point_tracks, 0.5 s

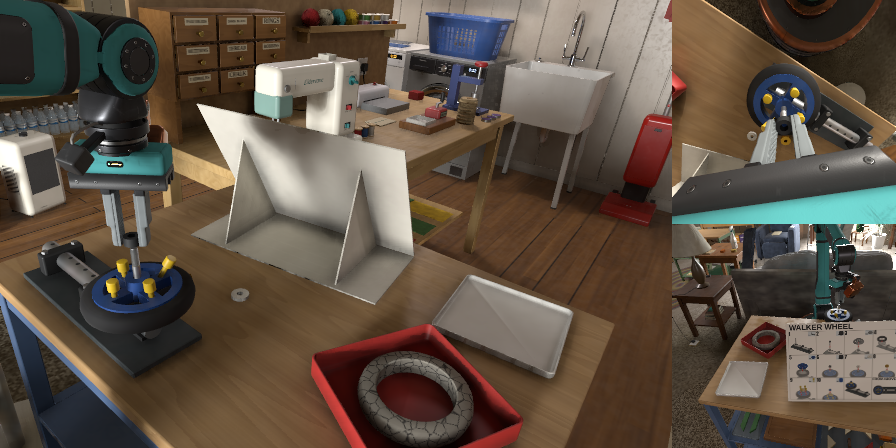R -267 14 623, -8 89 45, -99 -3 -12, 21. Camera 488, 7 -89 -45
0: (118.9, 145.5, 0.569)
1: (146.8, 234.3, 0.626)
2: (114.3, 233.6, 0.621)

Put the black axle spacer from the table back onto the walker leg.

0: (119.6, 156.2, 0.574)
1: (139.2, 243.1, 0.630)
2: (123.3, 242.8, 0.627)
